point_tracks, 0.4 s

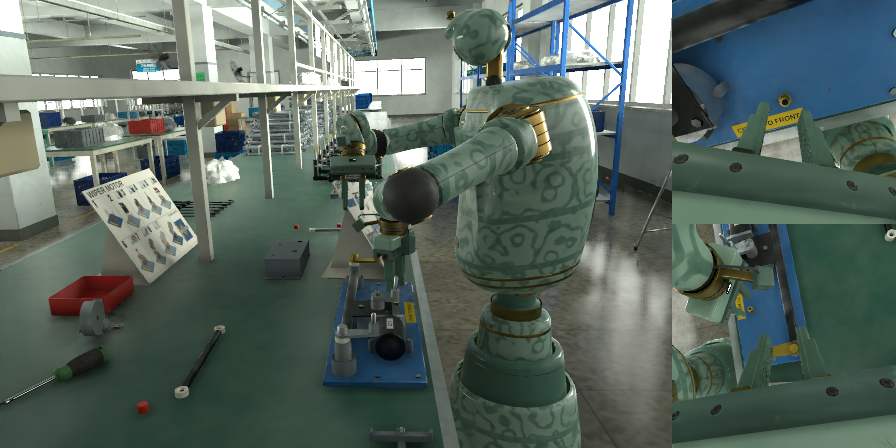R 43 -47 1284, 0 95 -31, -100 2 8, 28. L 135 135 1206, 4 97 24, 57 -22 79, 33. Base. Camera 500, -4 -97 -25
0: (352.2, 158.5, 1.321)
1: (362.5, 203.3, 1.282)
2: (342.7, 203.8, 1.286)
10: (393.3, 231.4, 1.177)
11: (399.7, 278.8, 1.226)
12: (388.4, 286.0, 1.185)
base: (0.000, 0.000, 0.000)

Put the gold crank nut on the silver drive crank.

0: (352.4, 158.8, 1.322)
1: (362.7, 203.6, 1.282)
2: (342.9, 204.2, 1.286)
10: (393.6, 237.2, 1.180)
11: (399.9, 284.2, 1.230)
12: (388.7, 291.5, 1.188)
